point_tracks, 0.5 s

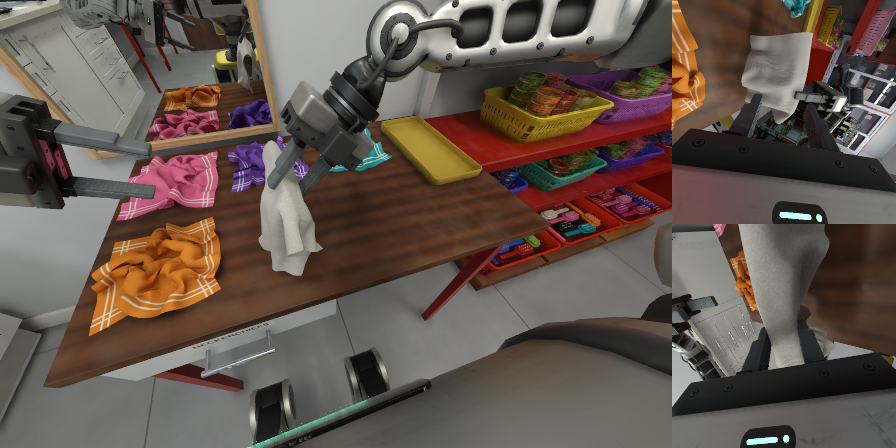R -70 -58 328, -64 64 43, 70 25 67, 34. L -250 -67 287, 85 6 52, 41 -68 -60, 55. Base. Head -17 50. Camera 1099, 0 -64 -77
0: (340.9, 114.6, 0.276)
1: (271.0, 176.5, 0.310)
2: (302.3, 190.2, 0.346)
10: (-16.2, 149.0, 0.224)
11: (136.4, 144.0, 0.264)
12: (143.1, 192.9, 0.309)
base: (0.000, 0.000, 0.000)
head: (-0.300, 0.876)

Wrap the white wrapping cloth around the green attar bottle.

0: (369.4, 123.6, 0.292)
1: (284.7, 163.4, 0.295)
2: (304.4, 184.5, 0.332)
10: (12.7, 154.6, 0.230)
11: (152.4, 138.7, 0.260)
12: (163.9, 189.5, 0.309)
